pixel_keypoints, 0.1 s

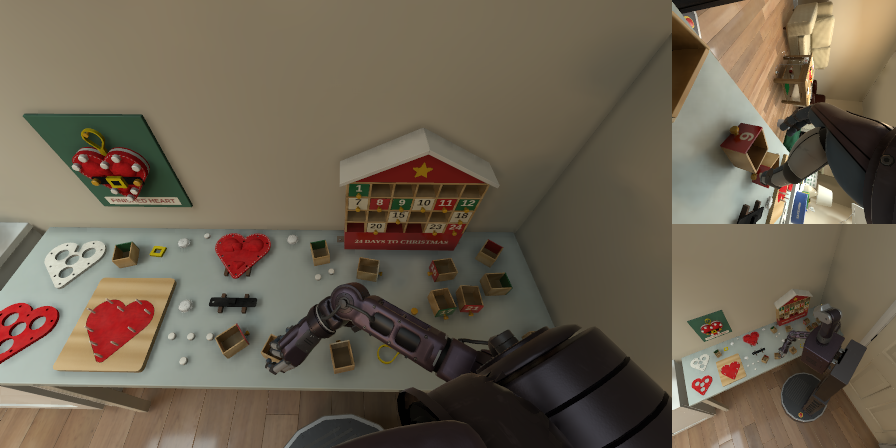R -116 260 641, -65 22 73, -39 72 -57, 60, tips 13 3 105, 20 76 105, 5 76 105, -8 34 55, -18 33 50. Base. Head -26 52. Camera 1521, 0 -62 -78

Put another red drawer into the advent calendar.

R479691513454660508437708515t500500500i500500500m500500500r500500500l500500500 B500500500 E501500
